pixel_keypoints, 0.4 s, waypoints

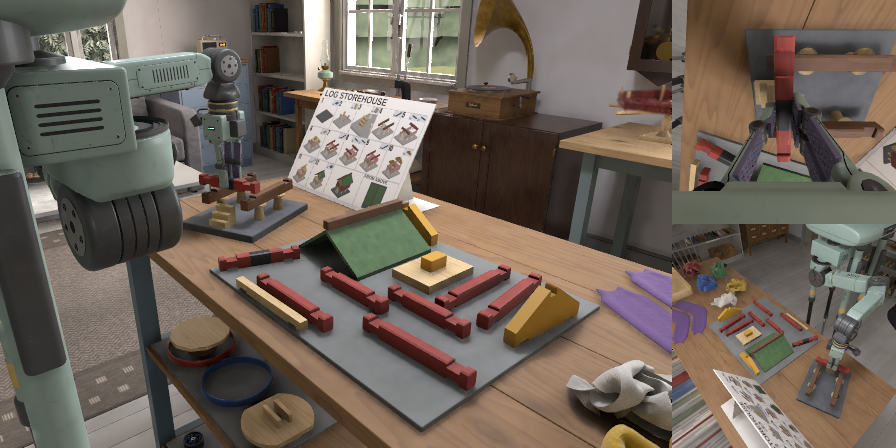R -243 -103 1178, 0 93 37, 45 -33 83, 19. Base. Camera 1253, 0 -93 -37

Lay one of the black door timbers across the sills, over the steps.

R389360504389441507397436500 B500500500
